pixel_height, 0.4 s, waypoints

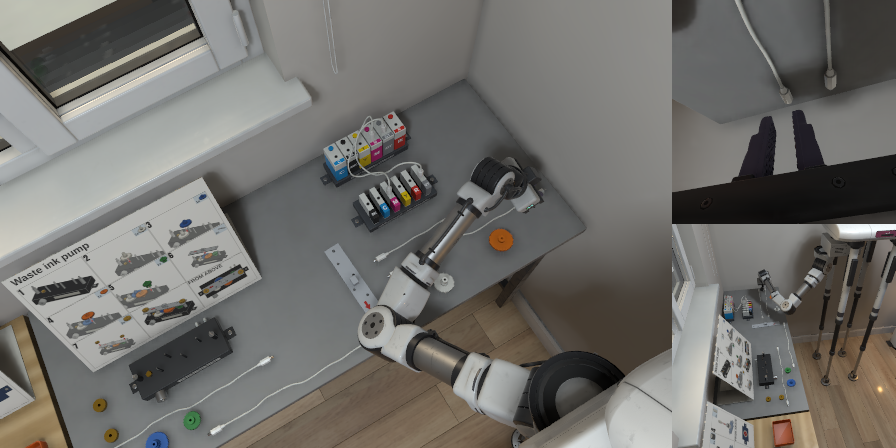R 347 1184 552, 56 79 24, -40 1 92, 19. Base. Camera 1245, -7 92 38, 100 8 0

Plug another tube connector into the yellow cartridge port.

R537192014501488500500 B500500500
